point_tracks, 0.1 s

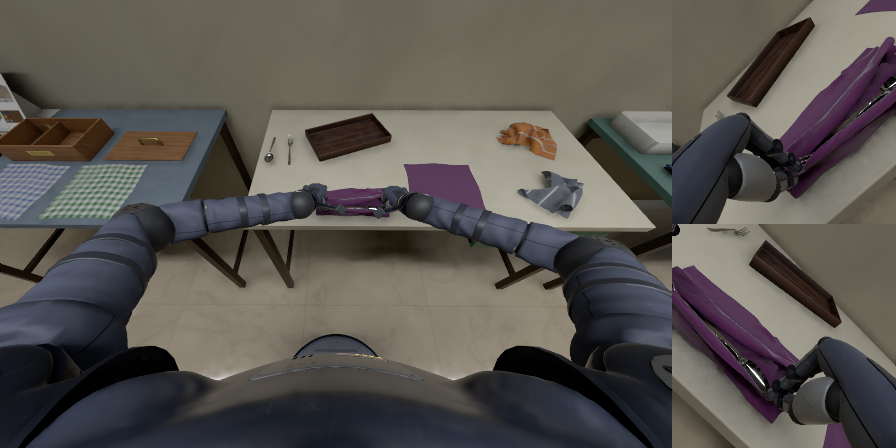R 173 -55 788, -3 40 92, -22 -90 38, 0, tips 13 45 123, 25 45 124, 6 53 127, -10 43 56, -22 41 51. L -50 -62 785, 3 40 92, -19 90 -39, 0, tips 15 -40 125, 26 -49 125, 6 -49 127, -10 -43 56, -22 -42 51. Base. Head 0 57. Camera 1523, 0 -54 -84
0: (393.5, 189.1, 0.678)
1: (385.1, 210.0, 0.784)
2: (383.4, 205.0, 0.792)
3: (0.013, 0.045, 0.123)
4: (0.025, 0.045, 0.124)
5: (0.006, 0.053, 0.127)
6: (-0.010, 0.043, 0.056)
7: (-0.022, 0.041, 0.051)
10: (317.2, 186.3, 0.675)
11: (320.1, 207.7, 0.781)
12: (321.4, 202.7, 0.789)
13: (0.015, -0.040, 0.125)
14: (0.026, -0.049, 0.125)
15: (0.006, -0.049, 0.127)
16: (-0.010, -0.043, 0.056)
17: (-0.022, -0.042, 0.051)
base: (0.000, 0.000, 0.000)
head: (0.000, 1.001)

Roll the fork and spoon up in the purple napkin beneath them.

0: (391.3, 182.0, 0.693)
1: (384.8, 207.3, 0.790)
2: (383.0, 202.8, 0.801)
3: (0.019, 0.071, 0.111)
4: (0.019, 0.035, 0.119)
5: (0.004, 0.035, 0.117)
7: (-0.021, 0.041, 0.051)
10: (318.5, 179.3, 0.690)
11: (320.1, 205.1, 0.787)
12: (321.4, 200.5, 0.798)
13: (0.019, -0.072, 0.110)
14: (0.019, -0.034, 0.118)
15: (0.005, -0.033, 0.117)
base: (0.000, 0.000, -0.001)
